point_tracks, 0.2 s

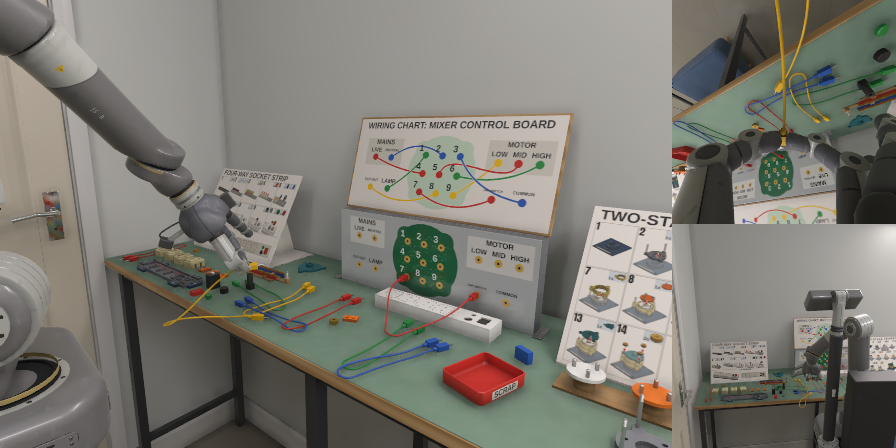R -193 85 930, 49 74 46, -29 -36 89, 4, tips 0 -15 159, 30 117 162, 0 12 160, -30 119 162. Base. Camera 416, -1 -98 -22
0: (208.5, 221.3, 0.874)
1: (244.4, 266.0, 0.919)
2: (243.2, 261.0, 0.940)
3: (0.000, -0.015, 0.159)
4: (0.030, 0.117, 0.162)
5: (0.000, 0.012, 0.160)
6: (-0.030, 0.119, 0.162)
base: (0.000, 0.000, 0.000)

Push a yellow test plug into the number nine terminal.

0: (208.5, 221.2, 0.874)
1: (244.3, 265.6, 0.921)
2: (243.3, 261.4, 0.938)
3: (0.000, -0.001, 0.149)
4: (0.030, 0.123, 0.158)
5: (0.000, -0.009, 0.146)
6: (-0.030, 0.127, 0.155)
